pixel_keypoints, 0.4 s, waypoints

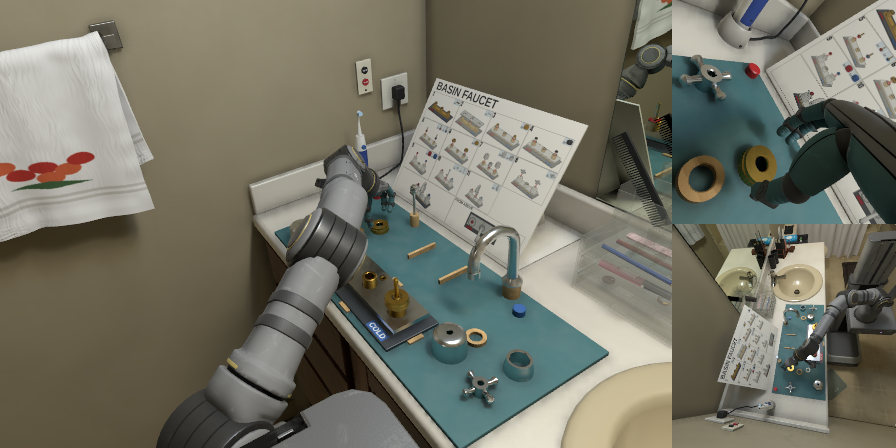R 97 -20 1085, 15 80 58, 59 -55 59, 54, tips 13 6 104, 20 73 105, 5 72 105. Base. Camera 630, -11 -83 -54

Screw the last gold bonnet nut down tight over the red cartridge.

R537432513533513511551485514t499500500i500500500m500500500 B500500500
